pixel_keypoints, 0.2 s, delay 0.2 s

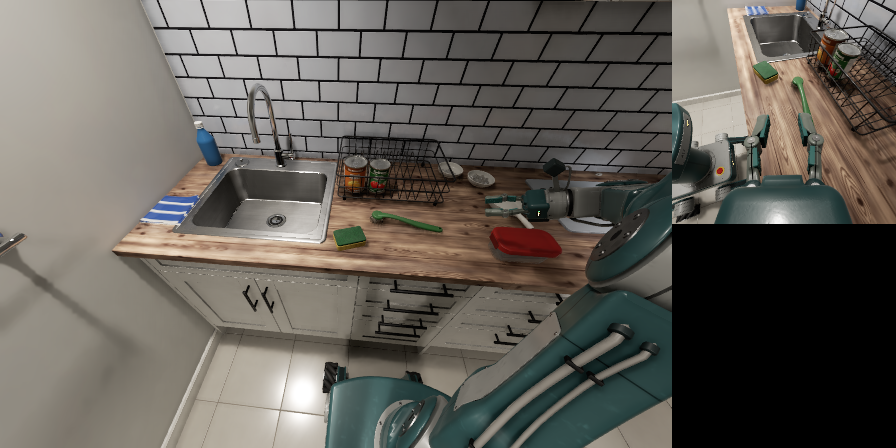R 369 -43 535, -83 1 56, 37 -74 56, 32. Base. Camera 574, 0 -69 -72

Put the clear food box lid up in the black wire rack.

R735464593670488601669468607 B500500500
